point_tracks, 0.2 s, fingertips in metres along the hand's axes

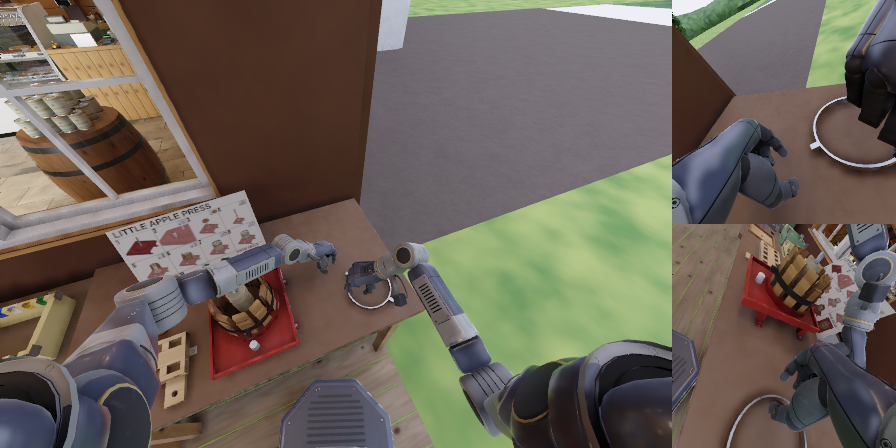R 70 215 716, -2 64 77, -100 -8 4, 19, tips 15 23 124, 15 70 125, 6 43 74, -10 40 66, -21 39 59. L -23 152 814, 19 73 66, -55 63 -54, 20, tips 15 -23 124, 15 -71 125, 6 -44 74, -10 -40 66, -21 -39 59. Base. Camera 801, 0 -65 -76
0: (361.0, 272.7, 0.624)
1: (363.2, 290.8, 0.715)
2: (350.9, 289.7, 0.717)
3 thumb: (0.015, 0.023, 0.124)
4 index: (0.015, 0.070, 0.125)
5 middle: (0.006, 0.043, 0.074)
6 ring: (-0.010, 0.040, 0.066)
7 little: (-0.021, 0.039, 0.059)
10: (321.1, 242.8, 0.735)
11: (325.6, 269.0, 0.803)
12: (331.8, 261.0, 0.825)
13 thumb: (0.015, -0.023, 0.124)
14 index: (0.015, -0.071, 0.125)
15 middle: (0.006, -0.044, 0.074)
16 ring: (-0.010, -0.040, 0.066)
17 little: (-0.021, -0.039, 0.059)
base: (0.000, 0.000, 0.000)

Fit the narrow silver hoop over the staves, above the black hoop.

0: (372.0, 276.6, 0.634)
1: (371.9, 290.9, 0.732)
2: (360.4, 292.8, 0.727)
10: (332.7, 245.6, 0.750)
11: (335.9, 270.8, 0.820)
12: (341.8, 262.8, 0.841)
13 thumb: (0.015, -0.022, 0.124)
14 index: (0.015, -0.070, 0.125)
15 middle: (0.006, -0.043, 0.074)
16 ring: (-0.010, -0.040, 0.065)
